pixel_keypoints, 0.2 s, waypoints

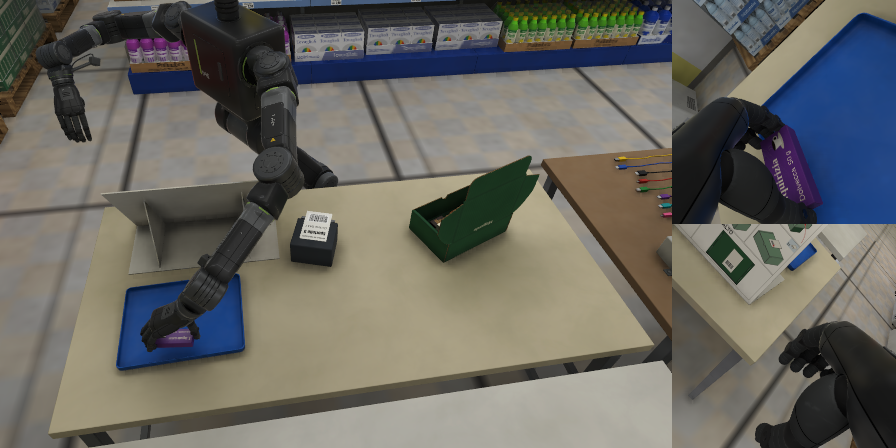R -765 -286 1474, -2 70 71, 40 66 -64, 64, tips 15 7 124, 21 86 125, 4 87 125, -12 87 121, -28 88 109. L -379 264 1141, -2 71 71, 100 -2 5, 81, tips 15 0 126, 21 -95 126, 4 -96 125, -13 -93 121, -28 -94 107. Base. Camera 1843, 2 -71 -71

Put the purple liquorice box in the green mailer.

R236307500250347502252371498t500499500i500500500m500500500r500500501 L324591481355639479318637485t500485501i500512501m500503500r500502500l500500500 B500500500
